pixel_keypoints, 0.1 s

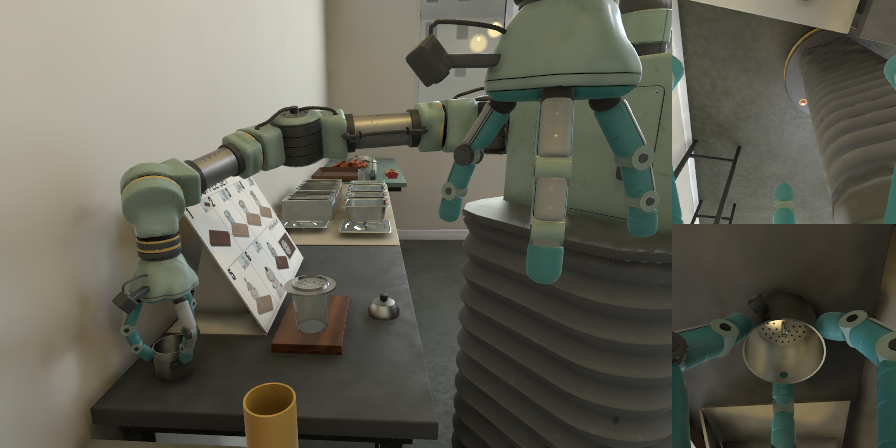R -254 190 644, 2 97 25, -77 -14 62, 52, tips 0 -34 146, 30 17 147, -30 17 146. L 151 1 307, 2 97 25, -59 -19 79, 142, tips 0 82 147, 71 -41 147, -71 -41 147. Base. Camera 386, -2 -97 -25

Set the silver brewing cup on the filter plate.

R326563496346681503327663489t500511497i486492495m514493496 L719242501613474500834540501 B500500500
